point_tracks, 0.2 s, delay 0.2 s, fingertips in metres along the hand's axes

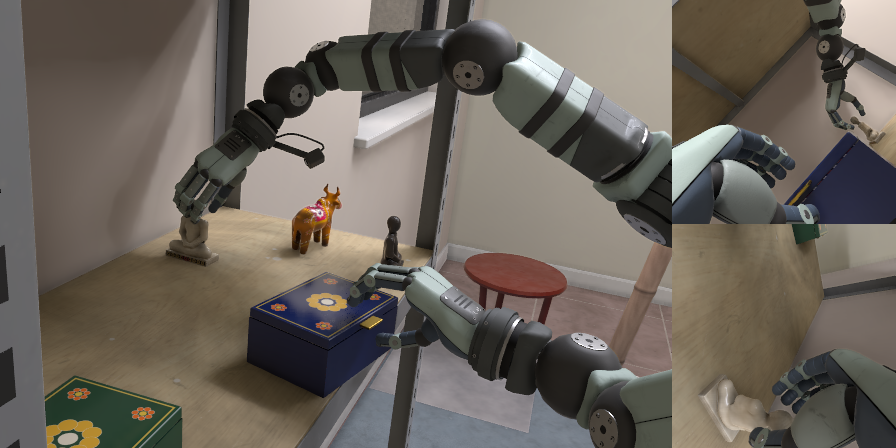R -183 -19 914, -48 74 46, -43 26 -86, 33, tips 13 16 104, 18 61 105, 3 62 105, -10 62 102. L 41 93 669, -75 32 58, 39 92 -1, 36, tips 12 -15 105, 18 -63 106, 4 -64 106, -10 -64 102. Camera 365, 9 -94 -32
0: (238.9, 139.6, 0.859)
1: (214.3, 204.7, 0.937)
2: (191.1, 214.0, 0.891)
3 thumb: (0.013, 0.016, 0.104)
4 index: (0.018, 0.061, 0.105)
5 middle: (0.003, 0.062, 0.105)
6 ring: (-0.010, 0.062, 0.102)
10: (479.3, 282.6, 0.600)
11: (386.3, 340.3, 0.669)
12: (364.7, 289.6, 0.669)
13 thumb: (0.012, -0.015, 0.105)
14 index: (0.018, -0.063, 0.106)
15 middle: (0.004, -0.064, 0.106)
16 ring: (-0.010, -0.064, 0.102)

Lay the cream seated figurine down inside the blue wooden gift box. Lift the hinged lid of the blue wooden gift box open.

0: (231.3, 153.2, 0.869)
1: (204.7, 217.5, 0.942)
2: (187.2, 224.8, 0.908)
3 thumb: (0.013, 0.022, 0.104)
4 index: (0.018, 0.054, 0.105)
5 middle: (0.003, 0.054, 0.105)
6 ring: (-0.010, 0.054, 0.102)
10: (472.4, 256.1, 0.598)
11: (380.1, 318.1, 0.666)
12: (357.6, 267.4, 0.667)
